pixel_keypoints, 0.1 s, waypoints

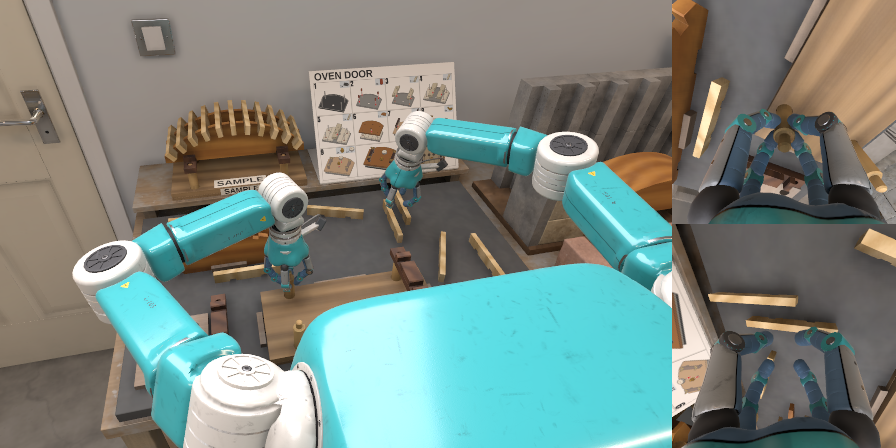R 152 -66 1093, -7 58 81, -58 64 -50, 37, tips 0 -25 123, 25 0 123, 0 25 123, -25 0 123. L -98 116 911, -2 76 65, 100 4 -1, 14, tips 0 14 122, 14 0 122, 0 -13 121, -14 0 122. Base. Camera 1551, 3 -77 -64

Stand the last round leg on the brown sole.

R568409501566448503553470500t500499501i500500500m500500500r500500500 L450525509457588508447588507t500473480i461500465m500538465r539500465 B500500500
